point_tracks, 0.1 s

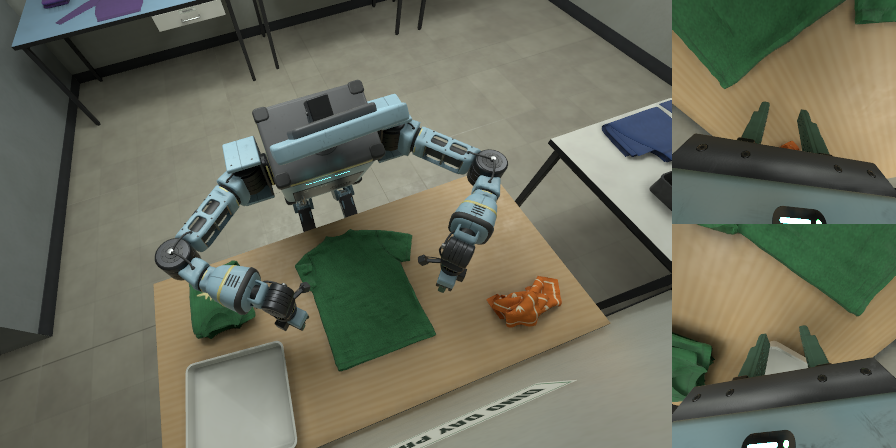R -130 315 982, 10 55 83, 89 32 -32, 43. L 354 193 1014, 10 55 83, 45 -77 46, 41. Base. Camera 1131, -7 -49 -87
0: (285.1, 310.0, 0.883)
1: (285.8, 317.9, 0.992)
2: (302.5, 326.2, 0.972)
10: (450.3, 265.7, 0.915)
11: (445.4, 273.9, 1.028)
12: (440.2, 289.7, 1.001)
base: (0.000, 0.000, 0.000)

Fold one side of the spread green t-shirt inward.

0: (284.1, 310.4, 0.883)
1: (285.0, 318.2, 0.993)
2: (301.7, 326.5, 0.972)
10: (449.4, 265.8, 0.914)
11: (444.8, 274.1, 1.027)
12: (439.5, 289.9, 1.000)
base: (0.000, -0.018, -0.002)
